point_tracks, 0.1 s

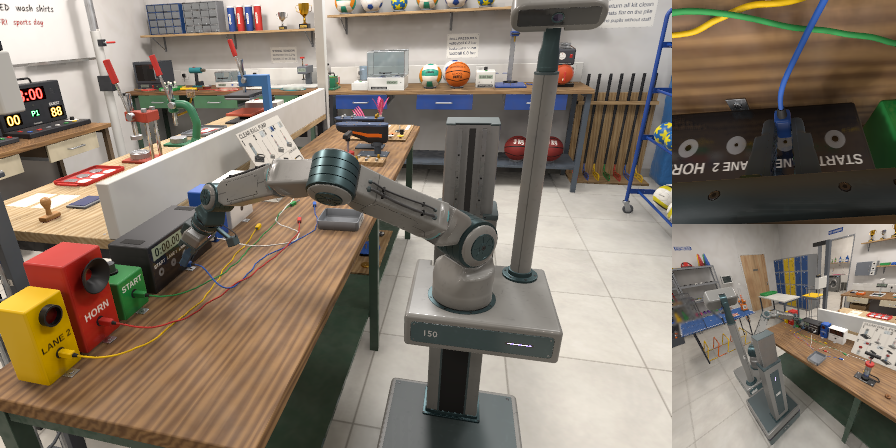R -401 96 1239, -50 72 47, -25 40 -88, 13. Base. Camera 618, -4 -92 -39
0: (202.2, 226.6, 1.183)
1: (188.9, 256.0, 1.254)
2: (182.4, 261.6, 1.225)
base: (0.000, 0.000, 0.000)

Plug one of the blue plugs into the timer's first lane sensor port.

0: (198.3, 226.4, 1.186)
1: (184.0, 256.8, 1.251)
2: (179.9, 260.2, 1.233)
